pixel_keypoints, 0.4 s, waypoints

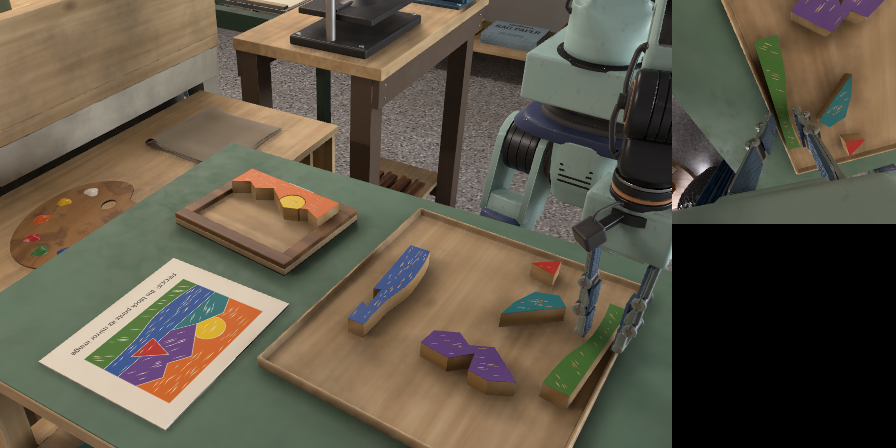R 318 120 818, 1 83 56, -78 -35 52, 32. Base. Camera 601, 0 -83 -56

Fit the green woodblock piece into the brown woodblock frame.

R788533505786669505743641505
